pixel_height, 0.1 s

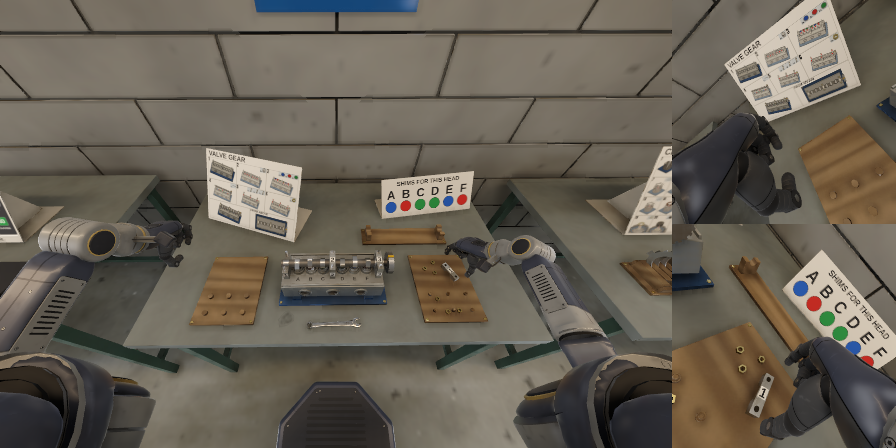R 413 661 403, 0 100 0, -41 0 91, 54, tips 15 -1 125, 15 94 125, 6 43 74, -10 40 66, -21 39 60. L -402 500 337, 0 100 0, 1 0 -100, 20, tips 17 -22 106, 17 -72 108, 6 -43 74, -10 -40 66, -22 -39 60. Base. Head 0 49. Camera 742, 0 75 66, 100 0 0

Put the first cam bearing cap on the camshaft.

R455264068500498500499t500500500i500500500m500500500r500501499l500500500 L184251243500500500501t500500500i500499500m500500500r500500500l500500500 B500500500
